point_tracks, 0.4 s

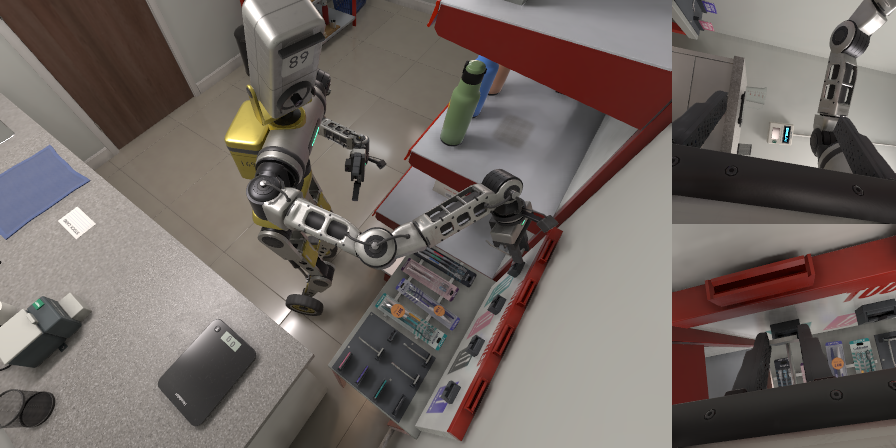R 447 68 782, 49 70 52, -61 70 -38, 29. L 64 -127 1065, -13 79 -60, -4 -61 -79, 110. Base. Camera 1843, -5 -51 -86
0: (509.3, 215.9, 0.720)
1: (523.5, 243.9, 0.791)
2: (515.6, 258.8, 0.773)
10: (357.8, 160.1, 1.137)
11: (354.7, 169.8, 1.014)
12: (354.2, 197.7, 1.116)
base: (0.000, 0.000, 0.000)

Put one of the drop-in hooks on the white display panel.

0: (513.4, 219.6, 0.720)
1: (527.2, 248.3, 0.789)
2: (520.5, 261.1, 0.773)
10: (357.7, 160.1, 1.137)
11: (354.5, 169.8, 1.013)
12: (354.1, 197.7, 1.116)
